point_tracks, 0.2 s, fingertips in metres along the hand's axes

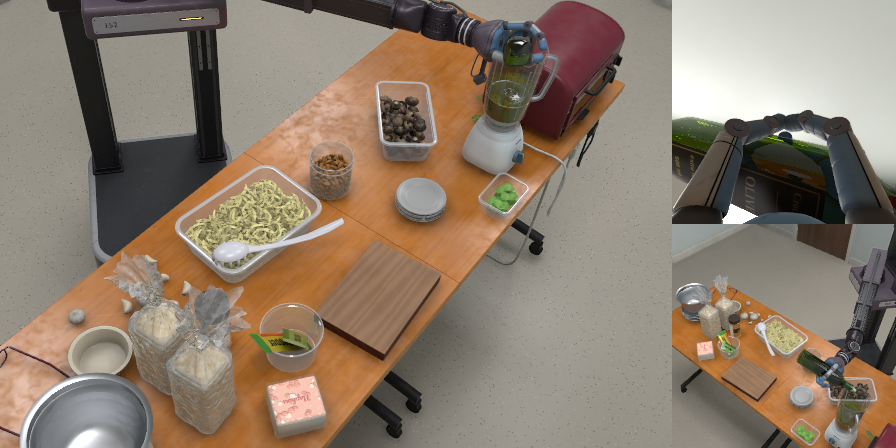R 424 -350 1655, 79 41 -46, 60 -68 43, 4, tips 0 -4 144, 6 4 139, -17 11 141. Camera 2198, 6 -65 -75
0: (487.6, 37.8, 1.710)
1: (535.4, 58.5, 1.650)
2: (541.1, 51.6, 1.660)
3 thumb: (0.000, -0.004, 0.144)
4 index: (0.006, 0.004, 0.139)
5 middle: (-0.017, 0.011, 0.141)

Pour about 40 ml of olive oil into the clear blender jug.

0: (487.4, 38.1, 1.710)
1: (534.7, 59.5, 1.650)
2: (541.3, 51.6, 1.662)
3 thumb: (0.000, 0.016, 0.129)
4 index: (-0.010, -0.006, 0.128)
5 middle: (0.007, -0.004, 0.129)
